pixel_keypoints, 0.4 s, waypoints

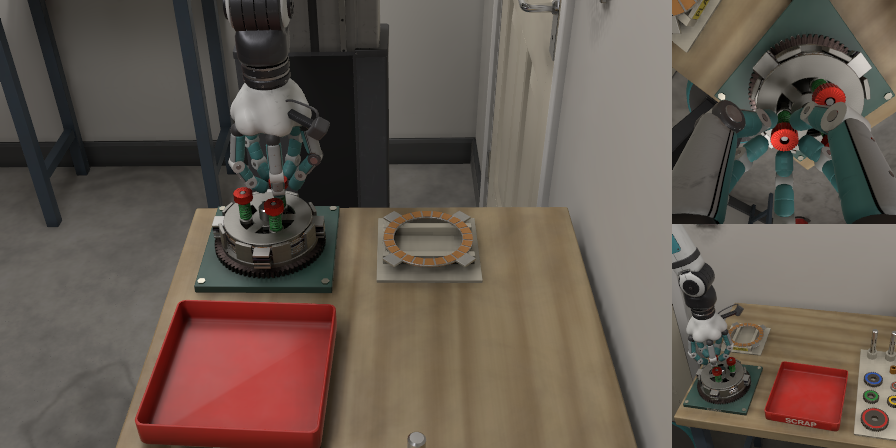R -80 -62 1113, 5 80 60, -98 -9 20, 30, tips 0 -23 147, 22 -7 146, 13 18 146, -13 19 146, -23 -7 147. Base. Camera 1562, -5 -80 -59

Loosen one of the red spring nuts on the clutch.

R433316499450446486433418513i499500500m500500500r500500500l500500500
